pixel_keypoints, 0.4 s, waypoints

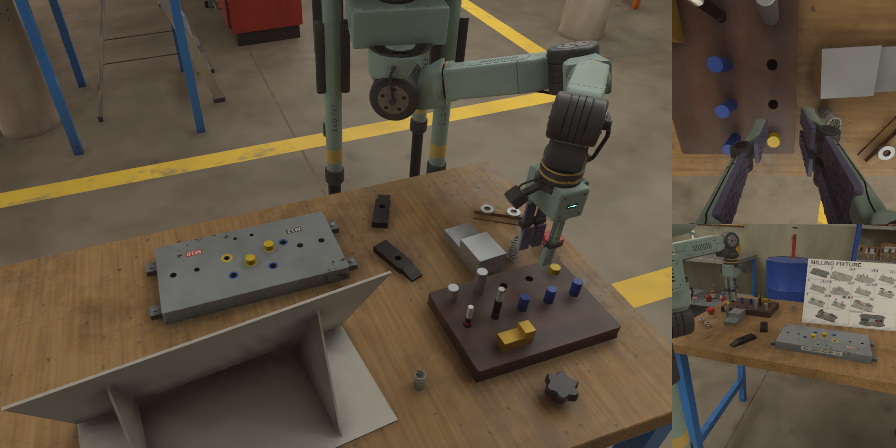R 343 39 940, 2 76 65, -31 -61 73, 34. Base. Camera 731, -2 -76 -65

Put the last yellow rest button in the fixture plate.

R742450498733550497714520498 B500500500
